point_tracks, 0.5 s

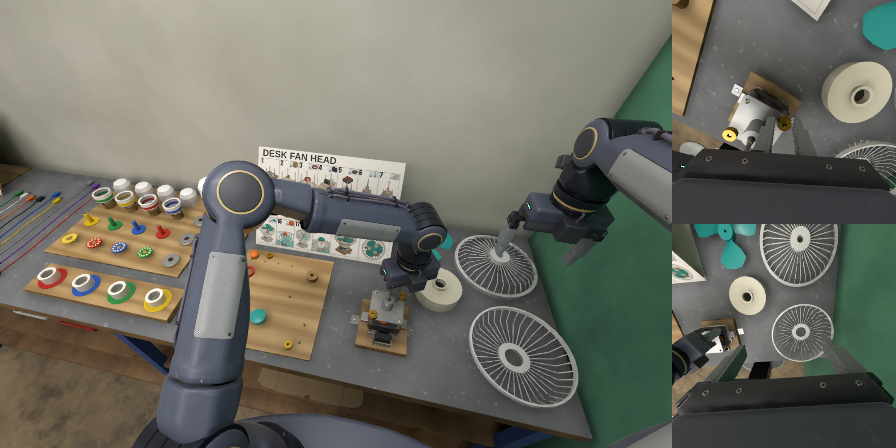R 371 54 548, 0 70 71, 98 14 -14, 110. L 154 162 682, 0 71 71, 97 -18 18, 25. Base. Camera 712, 0 -70 -71
0: (570.3, 203.5, 0.463)
1: (496.8, 246.3, 0.557)
2: (571.8, 257.3, 0.539)
10: (410.7, 261.1, 0.597)
11: (410.1, 290.7, 0.686)
12: (392.1, 295.0, 0.678)
base: (0.000, 0.000, 0.000)

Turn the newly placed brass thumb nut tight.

0: (570.2, 203.7, 0.463)
1: (496.8, 246.4, 0.558)
2: (571.8, 257.4, 0.539)
10: (410.4, 261.3, 0.597)
11: (403.1, 285.1, 0.697)
12: (398.7, 300.9, 0.667)
